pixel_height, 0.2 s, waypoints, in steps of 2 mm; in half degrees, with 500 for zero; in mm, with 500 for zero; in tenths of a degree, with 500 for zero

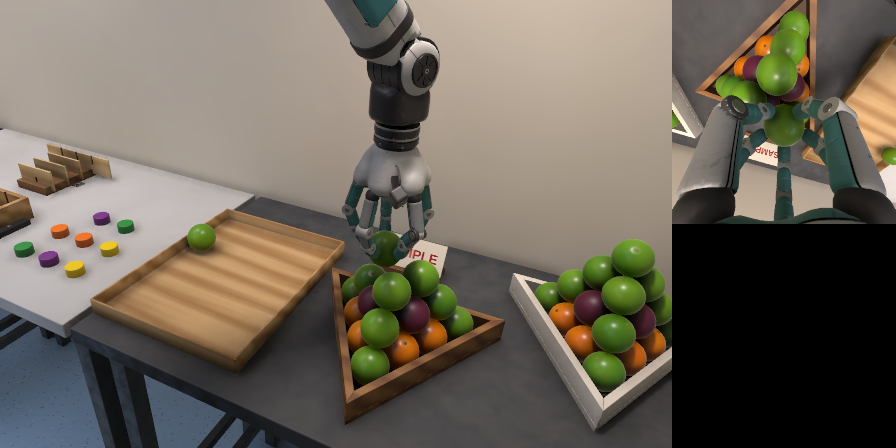R 87 380 631, 0 100 0, -55 0 83, 46, tips 0 -31 146, 29 -9 146, 18 25 146, -18 25 146, -28 -9 147. Base. Camera 1404, 2 49 87, 100 -4 0

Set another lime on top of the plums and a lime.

R384252500501500501485t500510496i488502495m491490495r508489495l513505495 B501500500
